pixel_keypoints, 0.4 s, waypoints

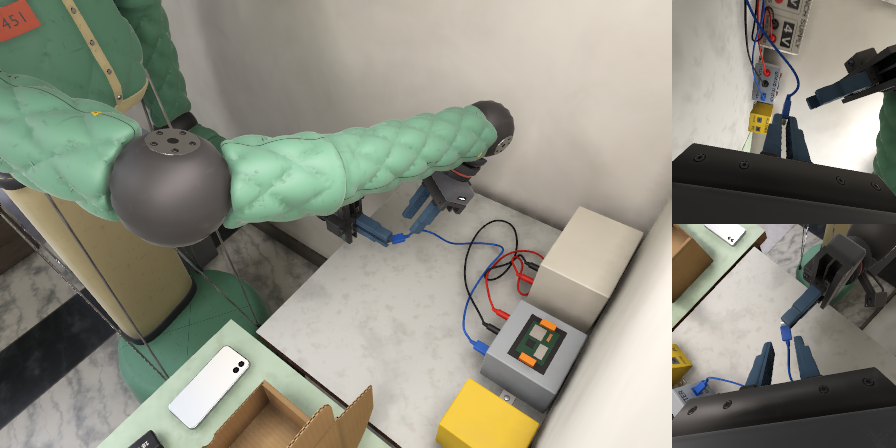R 143 -8 874, -45 69 57, -26 -71 66, 29. L 94 25 914, 75 45 -49, -9 -66 -75, 8. Base. Camera 810, -9 -66 -75

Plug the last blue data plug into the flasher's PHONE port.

R611426512578510513568482512 L501478500547514503547524497 B500500500
